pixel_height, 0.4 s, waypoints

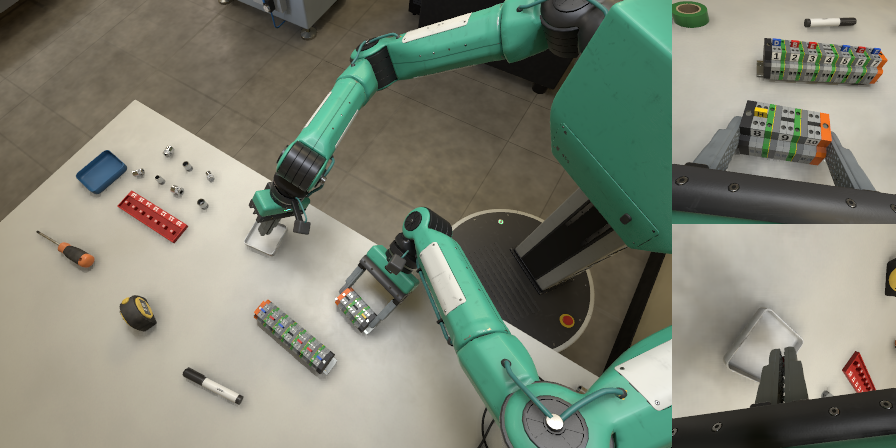R -222 716 318, -53 82 -22, -71 -57 -42, 3. L -17 746 151, -64 52 -56, -66 0 75, 81. Camera 777, -8 91 41, 100 9 0

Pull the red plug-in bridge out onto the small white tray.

R266229052500500500497 L359304031500500500529
